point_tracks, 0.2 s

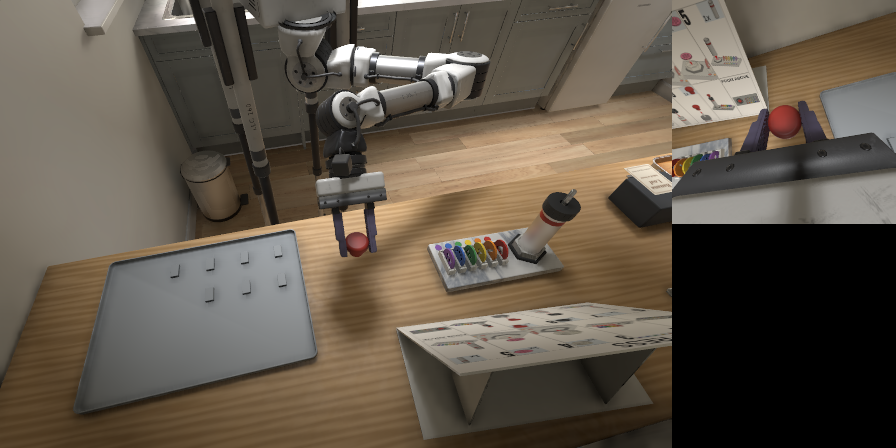R 37 40 544, 14 99 6, -99 14 -9, 39. Base. Camera 1533, -1 -62 -78
0: (347.2, 176.3, 0.536)
1: (373.7, 243.8, 0.547)
2: (339.7, 249.0, 0.541)
base: (0.000, 0.000, 0.000)

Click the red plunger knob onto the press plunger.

0: (373.2, 163.5, 0.535)
1: (393.6, 231.4, 0.546)
2: (381.9, 234.3, 0.543)
